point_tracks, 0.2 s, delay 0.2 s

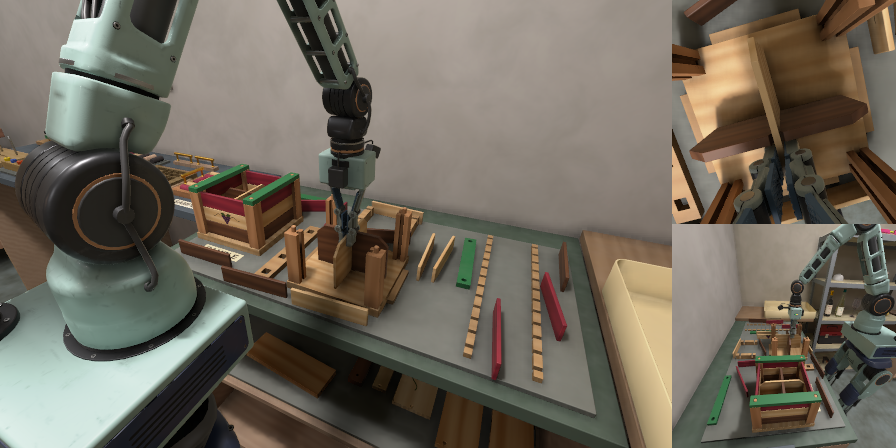R 24 25 725, 2 88 47, 89 20 -40, 5. Base. Camera 496, -1 -88 -48
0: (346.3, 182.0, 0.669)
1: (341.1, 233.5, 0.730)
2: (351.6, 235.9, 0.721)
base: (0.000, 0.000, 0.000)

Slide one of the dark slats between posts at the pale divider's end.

0: (346.3, 182.3, 0.669)
1: (338.6, 233.2, 0.733)
2: (354.3, 236.8, 0.718)
